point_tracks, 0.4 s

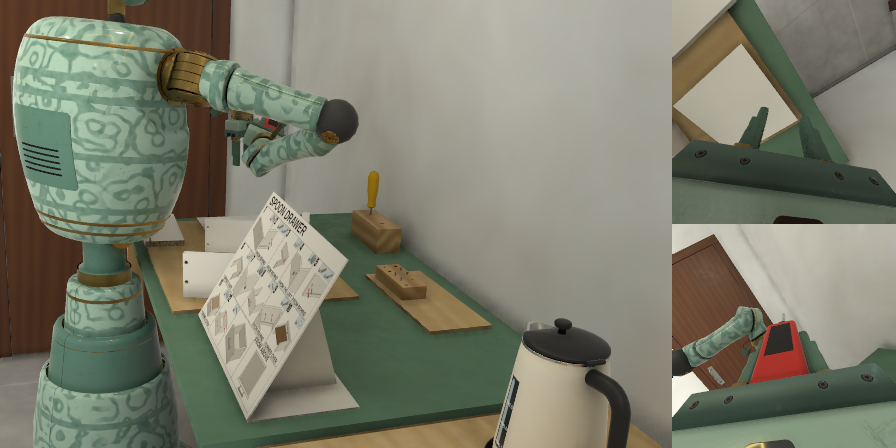R -169 -256 1970, 5 -48 88, 91 37 16, 42. L -275 -186 2190, -5 96 28, 45 -23 86, 44. Base. Camera 644, 7 -96 -28
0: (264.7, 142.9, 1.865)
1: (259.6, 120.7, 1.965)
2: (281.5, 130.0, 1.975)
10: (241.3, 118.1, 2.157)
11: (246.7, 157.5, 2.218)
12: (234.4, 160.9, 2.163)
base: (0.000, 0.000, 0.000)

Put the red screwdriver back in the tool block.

0: (265.0, 142.9, 1.865)
1: (261.6, 121.3, 1.966)
2: (280.0, 129.2, 1.974)
10: (241.6, 118.2, 2.156)
11: (246.9, 157.6, 2.218)
12: (234.6, 161.0, 2.163)
base: (0.002, -0.003, 0.052)
